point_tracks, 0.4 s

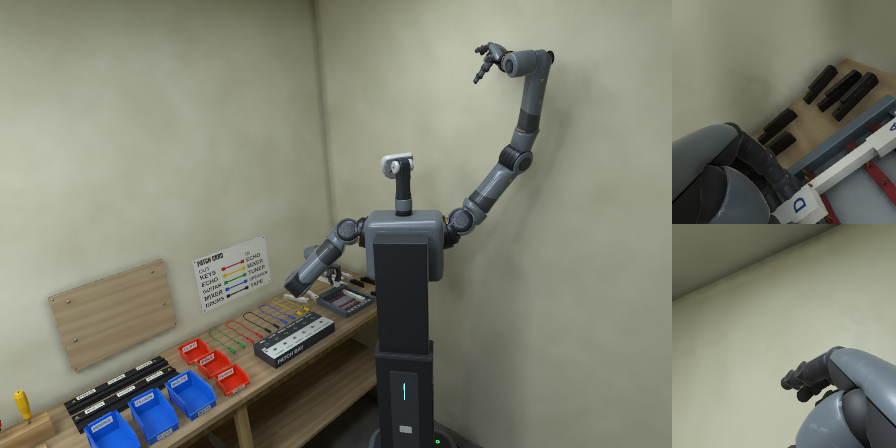R 505 -561 1464, -32 16 93, 20 -95 23, 96, tips 17 -13 122, 29 106 123, 6 107 125, -18 107 121. L -7 295 2120, 10 93 35, -71 31 -63, 16, tips 16 -30 123, 25 -62 124, 6 -63 124, -13 -42 57. Base. Camera 1916, -8 -95 -32
0: (501.5, 45.4, 1.352)
1: (475.7, 78.7, 1.450)
2: (479.8, 50.4, 1.478)
3: (0.017, -0.013, 0.122)
4: (0.029, 0.106, 0.123)
5: (0.006, 0.107, 0.125)
6: (-0.018, 0.107, 0.121)
10: (331.1, 259.4, 2.078)
11: (331.0, 282.0, 2.108)
12: (336.1, 279.2, 2.131)
13: (0.016, -0.030, 0.123)
14: (0.025, -0.062, 0.124)
15: (0.006, -0.063, 0.124)
16: (-0.013, -0.042, 0.057)
base: (0.000, 0.000, 0.000)

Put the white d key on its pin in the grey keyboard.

0: (501.6, 45.4, 1.352)
1: (475.9, 78.7, 1.450)
2: (479.9, 50.4, 1.477)
10: (339.1, 266.9, 2.000)
11: (340.0, 289.7, 2.034)
12: (343.1, 288.0, 2.047)
13: (0.020, -0.057, 0.113)
14: (0.024, -0.049, 0.120)
15: (0.006, -0.050, 0.119)
16: (-0.013, -0.042, 0.056)
